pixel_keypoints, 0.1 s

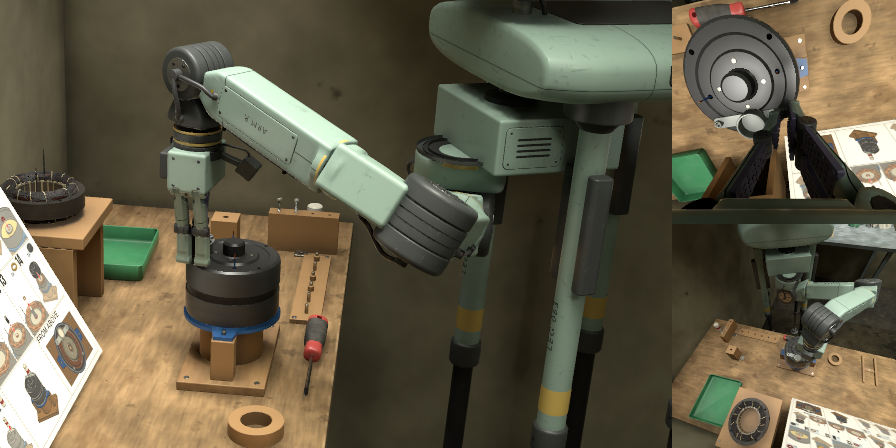R -188 34 1506, -6 93 36, -24 33 -91, 8. Base. Camera 768, 6 -93 -36

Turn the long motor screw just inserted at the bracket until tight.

R361411500365531502355544498
